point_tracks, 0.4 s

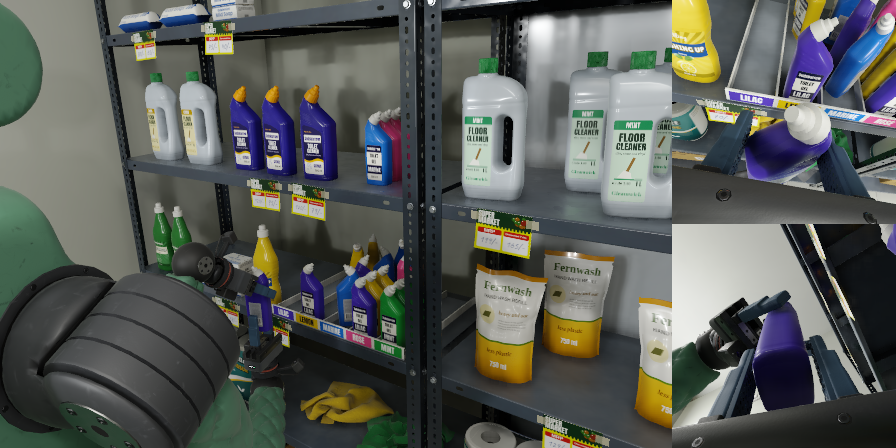R -181 216 1306, -6 -96 -29, 38 -29 88, 47. L -175 156 1298, 58 36 73, 74 16 -66, 56. Base. Camera 642, -6 -96 -29
0: (263.4, 358.9, 1.341)
1: (251.3, 320.4, 1.277)
2: (265.6, 308.0, 1.336)
10: (223.5, 274.4, 1.210)
11: (271.2, 293.1, 1.273)
12: (250.2, 285.3, 1.323)
base: (0.000, 0.000, 0.000)

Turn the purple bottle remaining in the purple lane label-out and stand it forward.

0: (263.3, 358.9, 1.341)
1: (253.5, 318.4, 1.286)
2: (263.5, 309.8, 1.327)
10: (223.4, 274.3, 1.210)
11: (274.1, 294.0, 1.266)
12: (247.5, 284.2, 1.330)
